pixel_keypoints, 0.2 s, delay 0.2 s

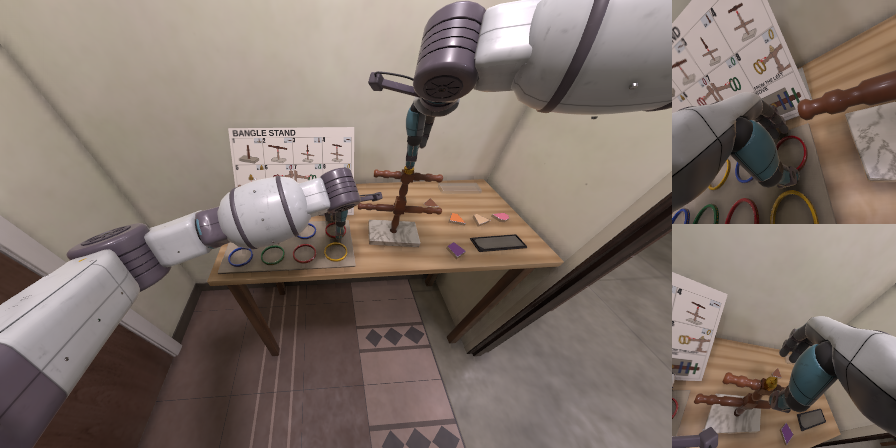R 192 -180 545, 6 61 79, 39 -74 54, 68, tips 21 14 153, 34 102 154, 9 102 154. L -4 3 747, 0 72 69, 28 67 -69, 67, tips 21 -14 153, 34 -101 155, 9 -101 155. Base. Camera 555, 0 -72 -70

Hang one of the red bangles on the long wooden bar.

R590311501573405497581373504t500500500i500500500m500500500 L498457501501510514496491490t500498500i500515500m500515500
